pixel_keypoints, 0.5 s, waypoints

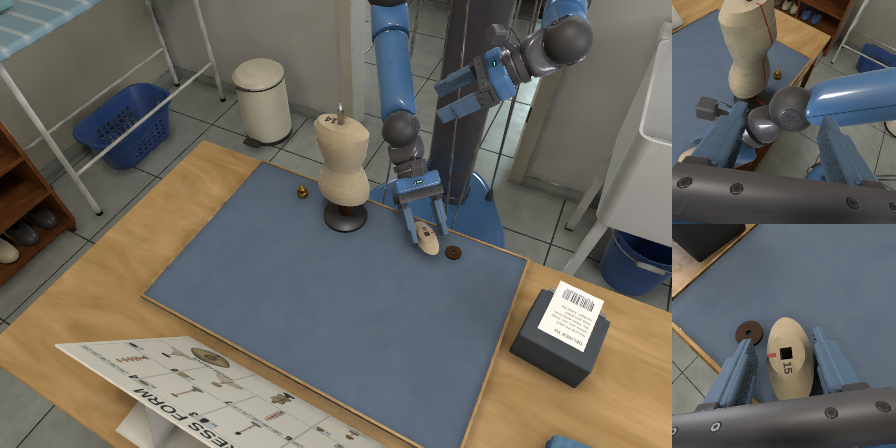R 191 20 971, 25 97 0, -96 25 -14, 56. L 204 -233 885, -81 32 49, 7 -78 62, 70. Base. Camera 821, -5 -62 -78

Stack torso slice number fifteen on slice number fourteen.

R576428500602507499578516502 L668270500 B500500500
